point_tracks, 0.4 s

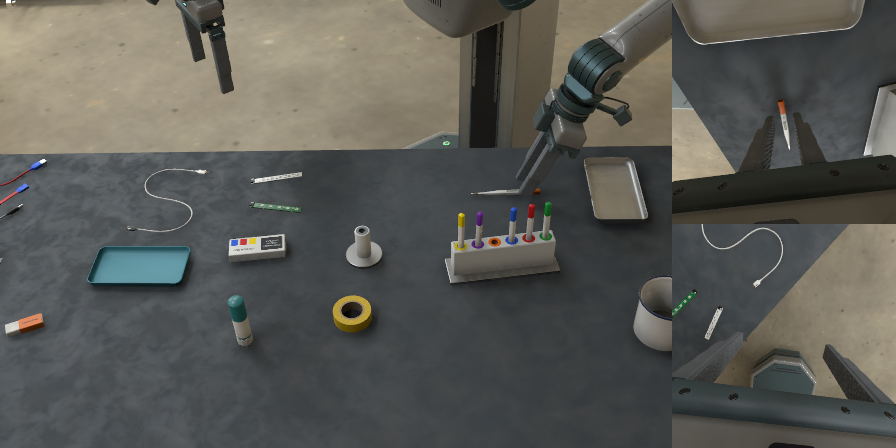R -242 -302 1642, 9 72 69, -49 -57 66, 128. L 346 -76 1527, -29 69 67, -4 69 -73, 30. Camera 1046, -9 -73 -68
0: (199.1, 13.9, 1.560)
1: (226.7, 86.1, 1.593)
2: (196.6, 52.4, 1.691)
10: (555.6, 131.1, 1.448)
11: (526.7, 190.3, 1.509)
12: (523.2, 172.4, 1.546)

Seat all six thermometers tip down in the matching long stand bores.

0: (199.0, 14.1, 1.560)
1: (226.5, 86.3, 1.593)
2: (196.5, 52.7, 1.691)
10: (555.1, 136.1, 1.455)
11: (526.4, 194.8, 1.517)
12: (522.9, 177.0, 1.553)
